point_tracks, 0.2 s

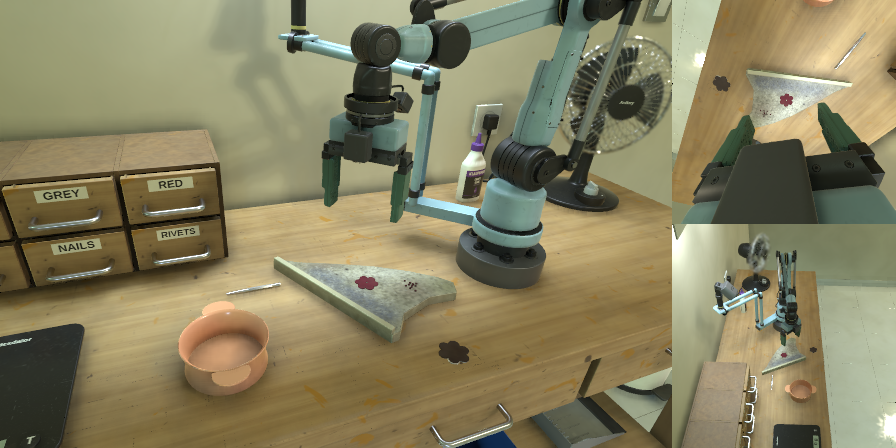R 39 -30 623, -4 88 47, -90 -23 36, 92. Camera 456, 4 -88 -47
0: (368.5, 120.4, 0.566)
1: (399.1, 211.1, 0.603)
2: (327.6, 194.4, 0.643)

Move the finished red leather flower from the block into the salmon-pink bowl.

0: (371.7, 142.7, 0.600)
1: (388.2, 225.1, 0.641)
2: (343.8, 212.6, 0.672)
